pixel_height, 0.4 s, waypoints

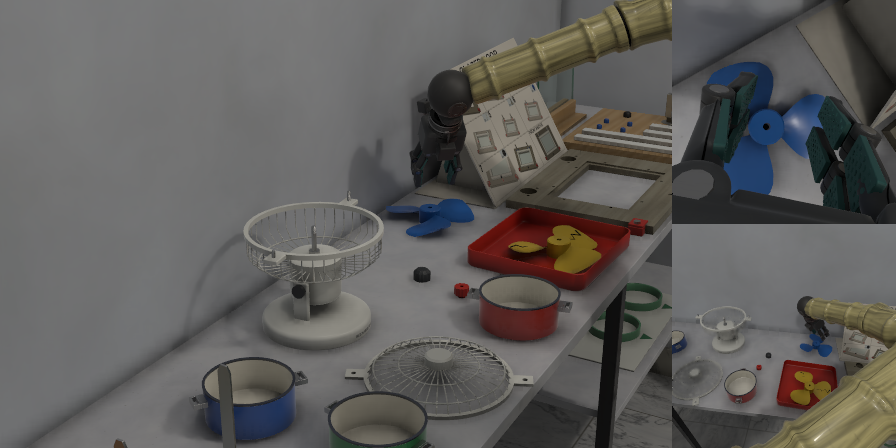R 179 716 2007, -8 84 53, 99 0 16, 56. Camera 822, -1 38 92, 100 2 0

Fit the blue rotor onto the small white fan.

R429197046500495500496
